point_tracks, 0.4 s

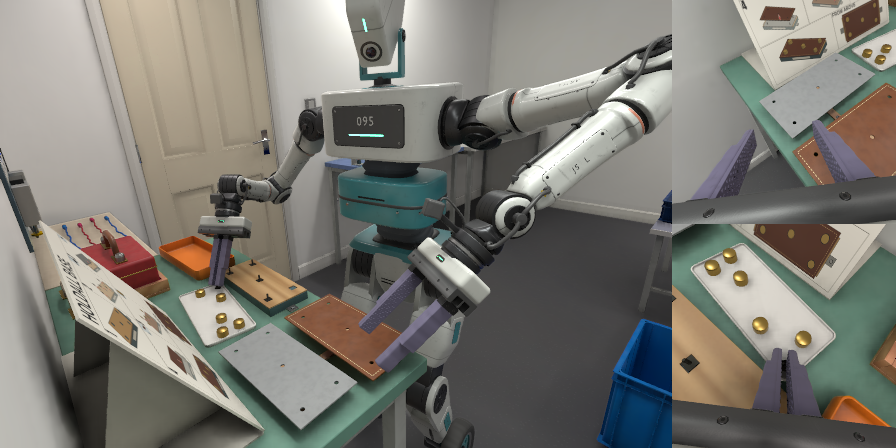R -305 145 932, -9 96 -25, -97 -2 24, 7. L 61 173 540, -68 73 10, -21 -33 92, 76. Base. Camera 1281, -7 -94 -34
0: (223.0, 234.2, 0.962)
1: (220.3, 280.3, 0.928)
2: (210.7, 279.6, 0.935)
10: (433.9, 282.5, 0.528)
11: (366.9, 321.3, 0.585)
12: (387.6, 362.1, 0.496)
base: (0.000, 0.000, 0.000)

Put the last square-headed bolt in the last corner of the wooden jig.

0: (222.5, 231.3, 0.959)
1: (218.4, 277.4, 0.927)
2: (211.4, 277.0, 0.931)
